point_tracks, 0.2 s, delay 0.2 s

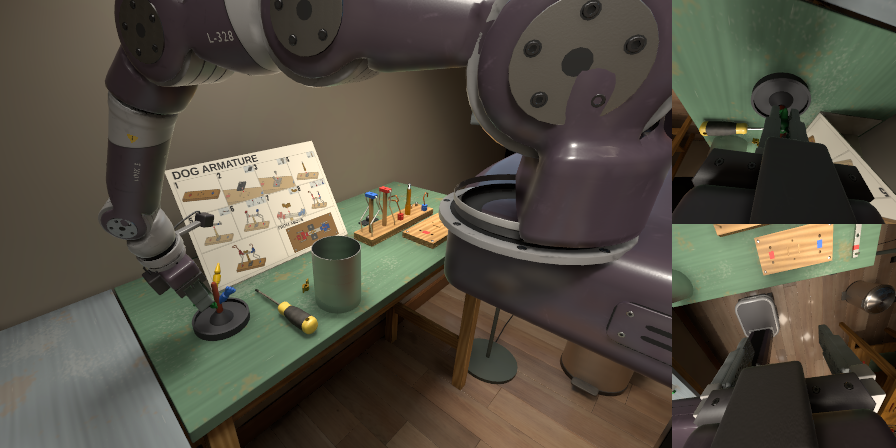R 344 -242 743, 4 90 43, 74 -32 59, 94. L -256 142 628, 17 71 68, -72 -38 58, 14. Base. Camera 466, -4 -90 -43
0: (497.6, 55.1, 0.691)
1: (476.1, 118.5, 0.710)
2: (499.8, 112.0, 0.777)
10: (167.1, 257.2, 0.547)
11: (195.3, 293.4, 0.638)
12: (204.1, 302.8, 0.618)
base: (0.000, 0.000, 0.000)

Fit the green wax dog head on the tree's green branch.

10: (169.5, 261.6, 0.551)
11: (199.0, 298.8, 0.639)
12: (204.1, 304.3, 0.627)
